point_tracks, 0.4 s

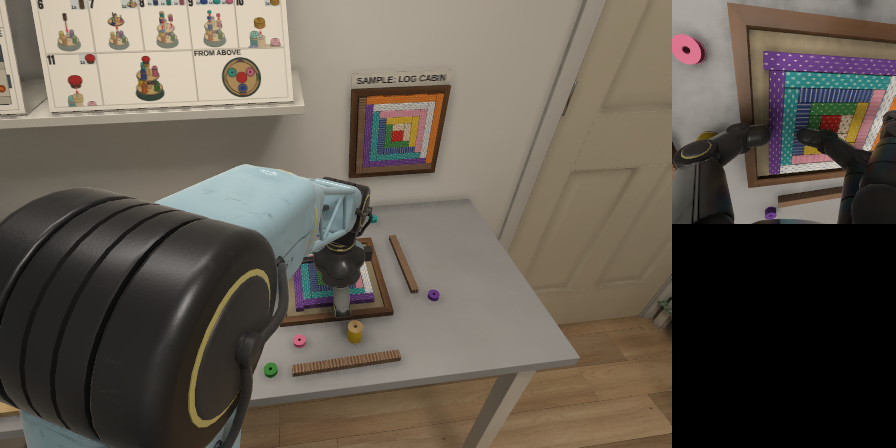R 2 154 851, -2 67 74, -13 -74 67, 31, tips 0 -28 158, 30 124 157, 0 26 160, -30 122 159. Camera 679, 1 -78 -63
0: (337.7, 260.2, 0.762)
1: (337.5, 303.1, 0.834)
2: (334.6, 283.4, 0.868)
3: (0.000, -0.028, 0.158)
4: (0.030, 0.124, 0.157)
5: (0.000, 0.026, 0.160)
6: (-0.030, 0.122, 0.159)

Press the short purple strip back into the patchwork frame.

0: (338.1, 260.1, 0.763)
1: (337.6, 302.6, 0.835)
2: (334.7, 283.0, 0.869)
3: (0.000, -0.027, 0.158)
5: (0.000, 0.026, 0.161)
6: (-0.030, 0.126, 0.156)
